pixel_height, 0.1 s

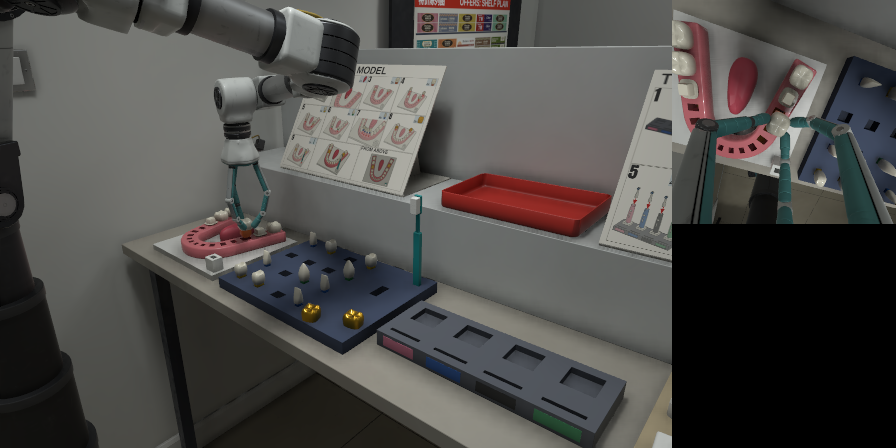R -223 403 1087, 0 100 0, 56 0 -83, 26, tips 0 -29 199, 13 9 202, -11 9 201. Base. Camera 466, -1 36 93, 100 3 0

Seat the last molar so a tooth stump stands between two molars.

R246222061500500500485t500507499i497496499m503496499 B500500500
